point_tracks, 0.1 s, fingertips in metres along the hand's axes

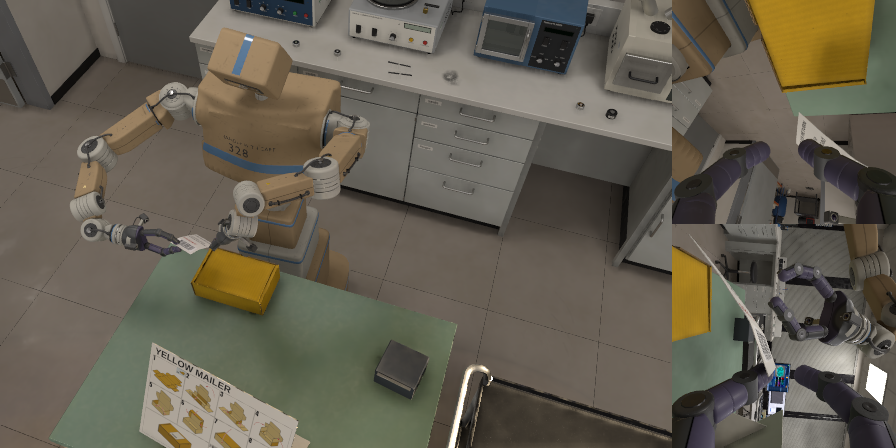R -454 60 1709, 98 18 -9, 4 -63 -77, 16, tips 0 -17 146, 0 16 146. L -332 32 1742, -41 14 90, -53 77 -36, 22, tips 0 20 146, 0 -19 146. Base. Camera 2506, 1 -61 -79
0: (133.8, 236.4, 1.719)
1: (175.2, 248.0, 1.723)
2: (173.1, 240.2, 1.694)
3 thumb: (0.000, -0.017, 0.146)
4 index: (0.000, 0.016, 0.146)
10: (229.9, 228.6, 1.634)
11: (215.1, 239.8, 1.734)
12: (223.9, 228.5, 1.750)
13 thumb: (0.000, 0.020, 0.146)
14 index: (0.000, -0.019, 0.146)
base: (0.000, 0.000, 0.000)

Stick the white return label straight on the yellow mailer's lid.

0: (133.8, 236.5, 1.720)
1: (175.2, 248.1, 1.723)
2: (173.1, 240.4, 1.695)
3 thumb: (0.000, -0.016, 0.145)
10: (229.7, 228.7, 1.634)
11: (214.9, 240.0, 1.734)
12: (223.8, 228.6, 1.750)
base: (-0.003, 0.000, 0.026)
